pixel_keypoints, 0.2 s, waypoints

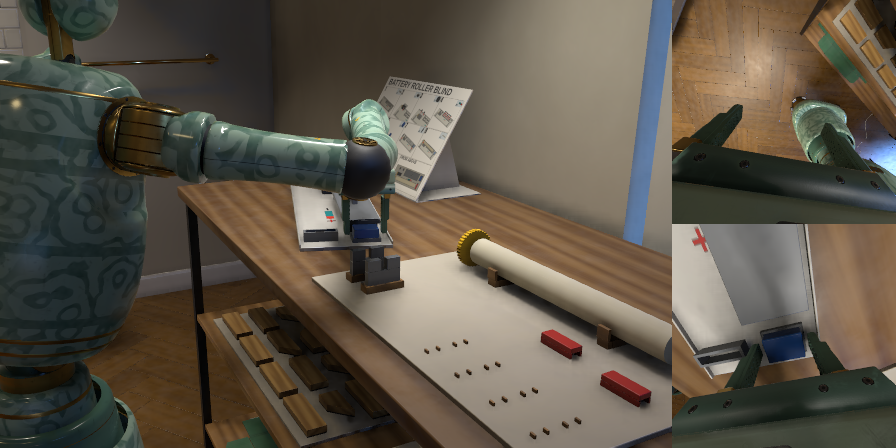R 59 6 1357, 1 95 30, 100 -4 9, 64. L -628 -165 1604, 1 95 30, 81 17 -56, 110. Base. Camera 442, -1 -95 -30

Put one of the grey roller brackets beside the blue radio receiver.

R528404495507493495549491495
